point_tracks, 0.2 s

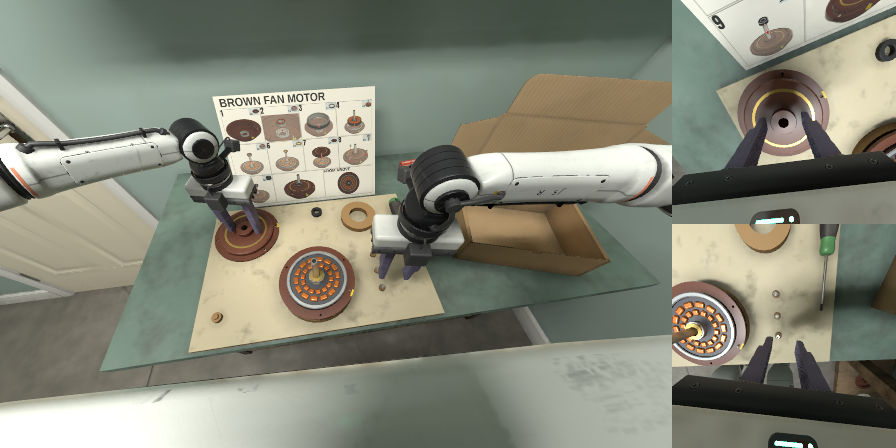R 122 100 469, 0 58 81, 100 4 -2, 40. L -245 8 598, 0 59 81, 100 7 -5, 60. Base. Camera 533, 0 -59 -81
0: (409.0, 241.3, 0.371)
1: (379.1, 270.4, 0.469)
2: (407.9, 271.6, 0.468)
10: (225.4, 195.1, 0.501)
11: (258.1, 227.1, 0.596)
12: (228.7, 225.1, 0.600)
base: (0.000, 0.000, 0.000)

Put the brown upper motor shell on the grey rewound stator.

0: (425.2, 250.5, 0.394)
1: (393.7, 277.9, 0.490)
2: (420.5, 276.2, 0.492)
10: (225.4, 195.0, 0.501)
11: (258.1, 227.1, 0.596)
12: (228.7, 225.0, 0.600)
